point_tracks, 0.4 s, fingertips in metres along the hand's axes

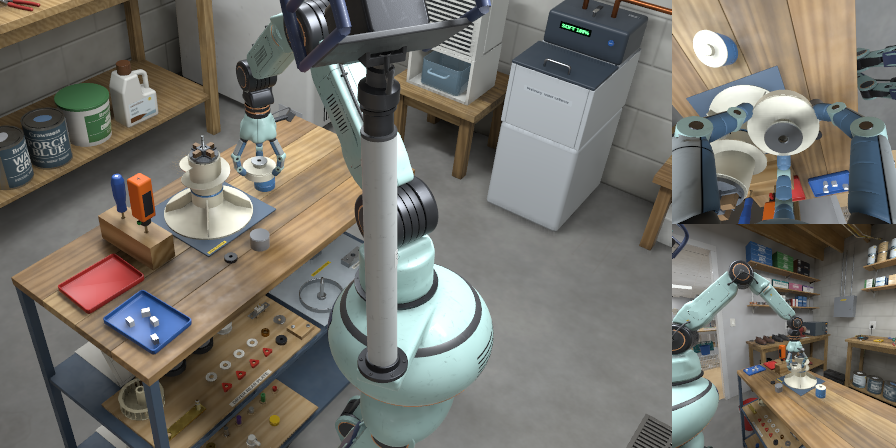R -189 -144 1906, -4 78 63, 6 63 -78, 73, tips 0 -46 146, 38 22 146, -38 22 146. Base. Camera 2045, 3 -78 -63
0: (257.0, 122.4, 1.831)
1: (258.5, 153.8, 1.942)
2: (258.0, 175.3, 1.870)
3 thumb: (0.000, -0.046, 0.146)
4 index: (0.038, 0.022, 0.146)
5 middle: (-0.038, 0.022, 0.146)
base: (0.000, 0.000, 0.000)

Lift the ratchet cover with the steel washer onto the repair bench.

0: (281.1, 157.8, 1.883)
1: (281.3, 187.9, 1.989)
2: (281.7, 206.7, 1.929)
3 thumb: (0.000, -0.026, 0.142)
4 index: (0.014, 0.008, 0.139)
5 middle: (-0.015, 0.008, 0.139)
